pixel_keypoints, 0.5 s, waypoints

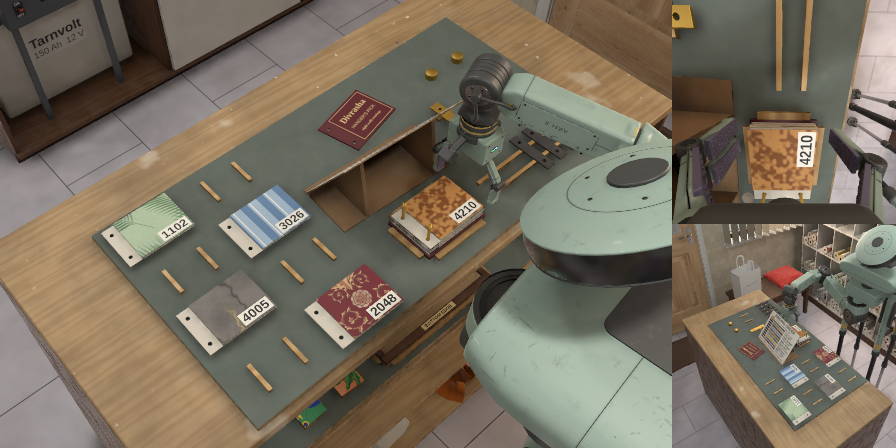R 242 -79 1469, 1 60 80, 67 59 -45, 108. Base. Camera 1198, -1 -60 -80

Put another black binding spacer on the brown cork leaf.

R700314549663353546713408548 B500500500
